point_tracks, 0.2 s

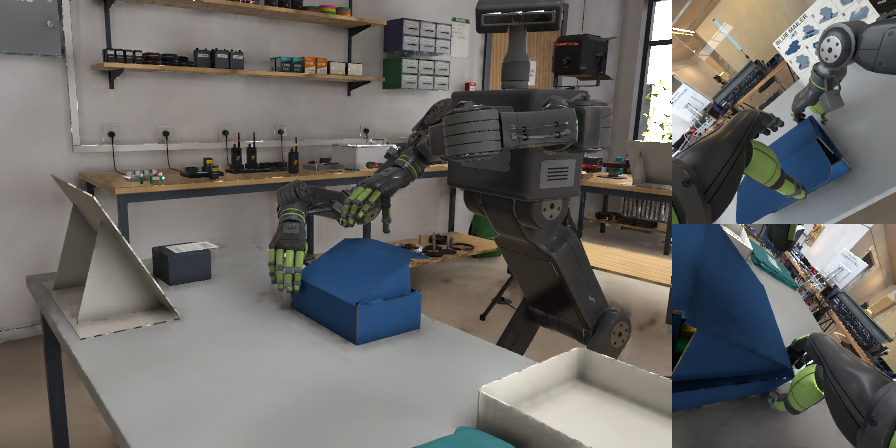R -87 130 1215, -2 100 -1, 0 -1 -100, 52, tips 15 13 124, 21 80 126, 4 81 125, -12 82 121, -27 83 109. L 66 1 1230, -22 97 7, 83 15 54, 96, tips 15 10 124, 21 -104 125, 4 -104 125, -13 -104 122, -28 -101 104. Base. Camera 1202, 1 -98 -20
0: (295.5, 227.7, 1.217)
1: (295.8, 282.0, 1.251)
2: (293.2, 285.3, 1.179)
3: (0.015, 0.013, 0.124)
4: (0.021, 0.080, 0.126)
5: (0.004, 0.081, 0.125)
6: (-0.012, 0.082, 0.121)
7: (-0.027, 0.083, 0.109)
10: (377.7, 169.3, 1.221)
11: (385.9, 227.2, 1.261)
12: (343.3, 219.4, 1.198)
13: (0.015, 0.010, 0.124)
14: (0.021, -0.104, 0.125)
15: (0.004, -0.104, 0.125)
16: (-0.013, -0.104, 0.122)
17: (-0.028, -0.101, 0.104)
base: (0.000, 0.000, 0.000)

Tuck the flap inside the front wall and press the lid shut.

0: (295.5, 227.8, 1.217)
1: (295.7, 282.1, 1.251)
2: (293.2, 285.3, 1.179)
10: (377.4, 170.6, 1.225)
11: (387.0, 227.6, 1.267)
12: (344.8, 221.7, 1.203)
14: (0.021, -0.104, 0.124)
16: (-0.012, -0.104, 0.122)
17: (-0.028, -0.104, 0.103)
